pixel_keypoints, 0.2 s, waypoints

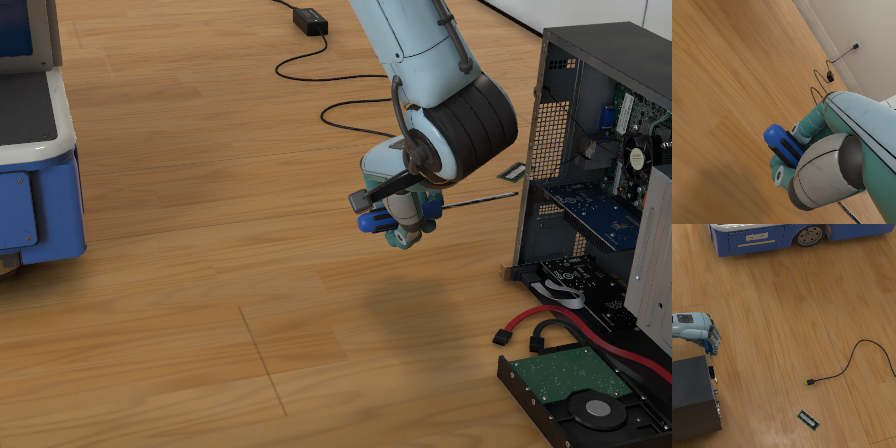R 76 15 1047, 16 71 68, -42 -58 70, 0, tips 19 56 143, 24 65 148, 5 59 147, -15 61 145, -33 71 131. Camera 573, 3 -88 -47

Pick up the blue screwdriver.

R553396500t504521490i499480492m500498499r500499499l502499500
